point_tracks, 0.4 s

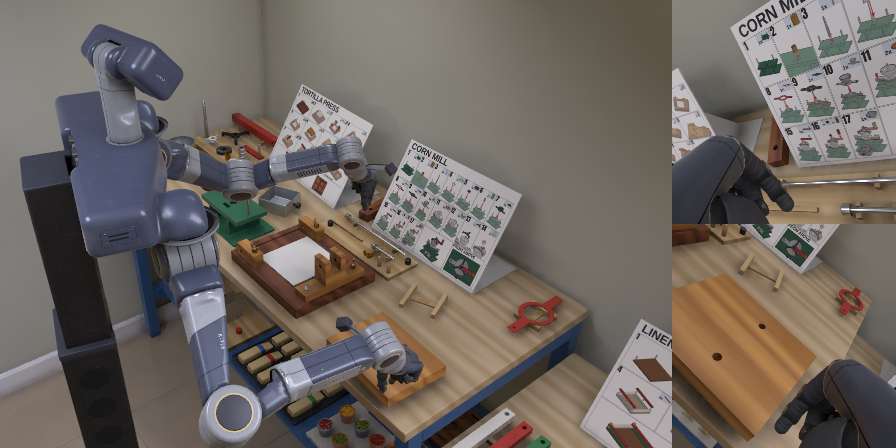R 110 336 1433, -15 80 58, 63 -38 68, 6, tips 15 32 124, 15 63 126, 6 43 75, -10 40 66, -22 39 60. L 87 -57 1888, -1 84 55, -35 51 -79, 5, tips 15 -33 124, 15 -61 125, 7 -44 74, -10 -40 66, -22 -39 59. Base. Camera 1172, 1 -84 -54
0: (398.4, 342.4, 1.363)
1: (383.5, 385.5, 1.424)
2: (390.7, 378.8, 1.442)
3: (0.015, 0.032, 0.124)
4: (0.015, 0.063, 0.126)
5: (0.006, 0.043, 0.075)
6: (-0.010, 0.040, 0.066)
7: (-0.022, 0.039, 0.060)
10: (367.8, 164.4, 1.823)
11: (364.7, 204.7, 1.878)
12: (367.5, 200.4, 1.898)
13: (0.015, -0.033, 0.124)
14: (0.015, -0.061, 0.125)
15: (0.007, -0.044, 0.074)
16: (-0.010, -0.040, 0.066)
17: (-0.022, -0.039, 0.059)
base: (0.000, 0.000, 0.000)

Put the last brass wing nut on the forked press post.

0: (398.5, 342.5, 1.363)
1: (383.6, 385.6, 1.424)
2: (390.7, 379.0, 1.441)
5: (0.006, 0.043, 0.074)
6: (-0.010, 0.041, 0.066)
7: (-0.021, 0.040, 0.060)
10: (367.2, 177.6, 1.844)
11: (364.2, 217.1, 1.900)
12: (367.0, 212.7, 1.919)
16: (-0.010, -0.040, 0.067)
17: (-0.021, -0.039, 0.059)
